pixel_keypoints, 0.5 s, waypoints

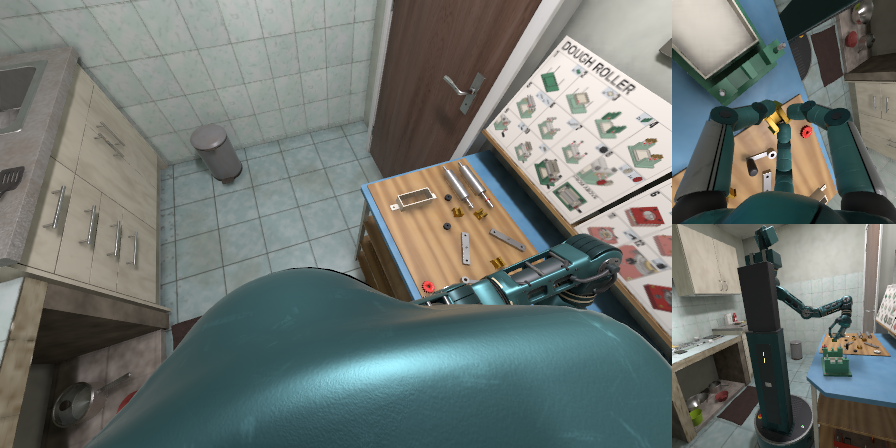R 409 244 597, -47 61 64, -77 -64 5, 20, tips 0 -20 152, 11 6 149, -19 11 152. Base. Camera 781, 0 -47 -88

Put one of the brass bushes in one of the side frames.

R743652440691685446682675444t500506498i499499500m510495496
